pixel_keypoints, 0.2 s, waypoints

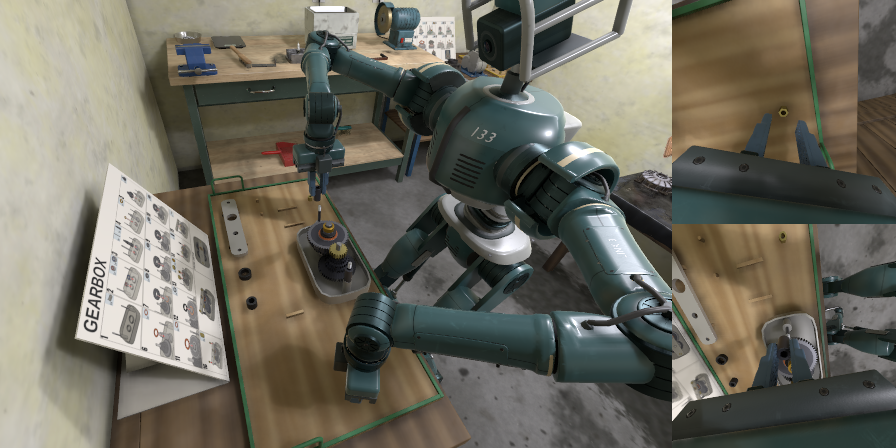R -46 -86 824, -7 73 68, 93 -20 31, 17. L 37 283 586, -6 73 68, -10 67 -73, 34. Base. Camera 676, 7 -73 -68

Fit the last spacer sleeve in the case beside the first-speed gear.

R485390503480454505487452499 L528688500519760500520713500 B500500500
